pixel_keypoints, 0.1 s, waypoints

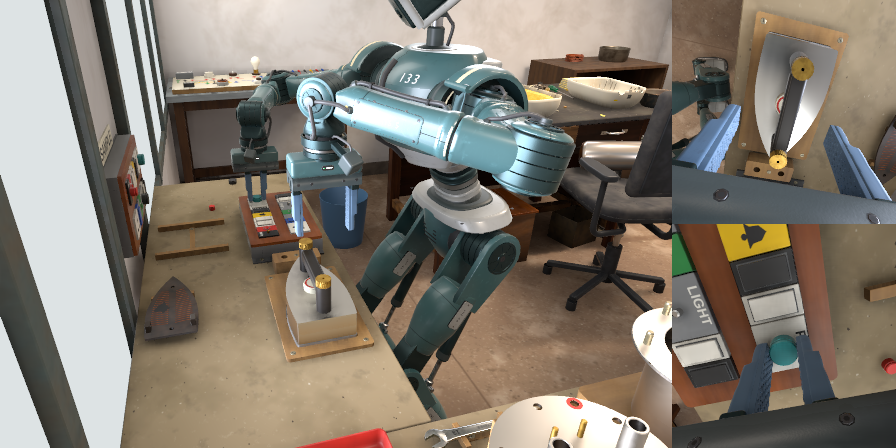R -203 -74 1267, -2 90 44, -96 11 -25, 23. L -18 1 813, 0 90 44, -96 12 -24, 75. Base. Camera 560, 0 -89 -45

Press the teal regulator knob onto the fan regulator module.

R418397505428462504414465506 L485396500459505500514494501 B500500500
